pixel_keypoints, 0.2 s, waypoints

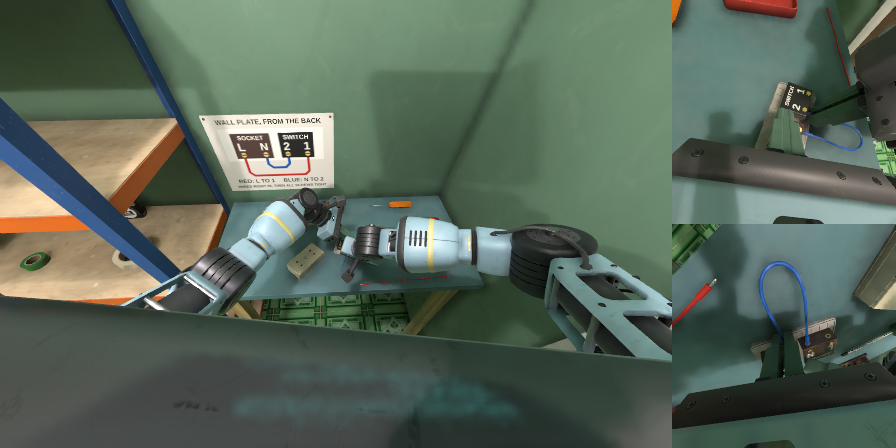R 65 106 727, -7 29 96, -94 -33 3, 4. L 51 50 747, 71 54 45, -16 75 -65, 0. Base. Head 5 49. Camera 1441, 0 -66 -75

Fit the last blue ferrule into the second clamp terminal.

R526535503521547503517545502 L488494505513529501515518510 B500500500
